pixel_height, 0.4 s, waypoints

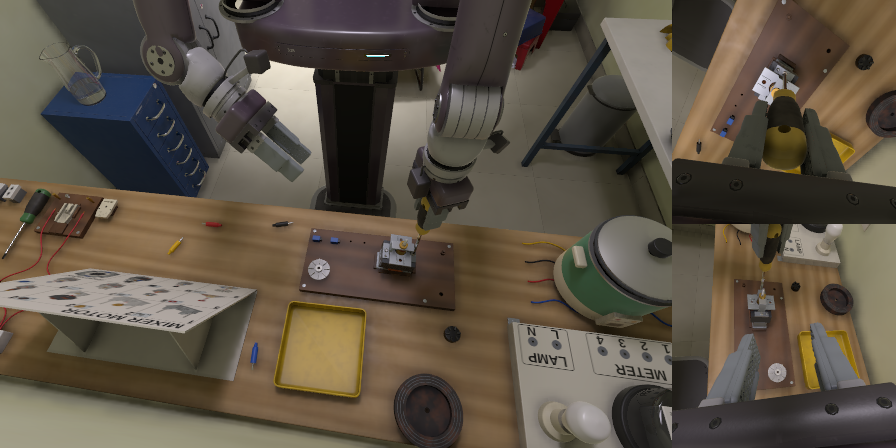R -79 414 355, 70 62 -35, -12 -38 -92, 50. L 140 498 305, -1 100 -2, 24 -2 -97, 33. Base. Camera 738, -3 87 50, 100 4 0

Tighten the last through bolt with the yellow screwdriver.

R296161324 L427212238500601498467 B500500500
